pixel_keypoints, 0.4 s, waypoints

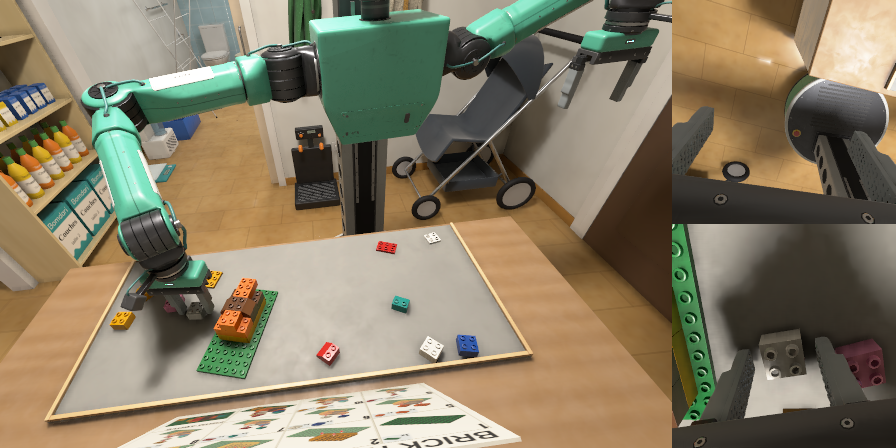R -300 177 654, 8 76 64, -100 5 6, 50. L 530 -261 637, 6 76 65, -98 16 -9, 110. Base. Camera 567, -7 -76 -65

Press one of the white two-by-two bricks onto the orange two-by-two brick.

R336565500368622501351622498 L783211501724317500780305500 B500500500
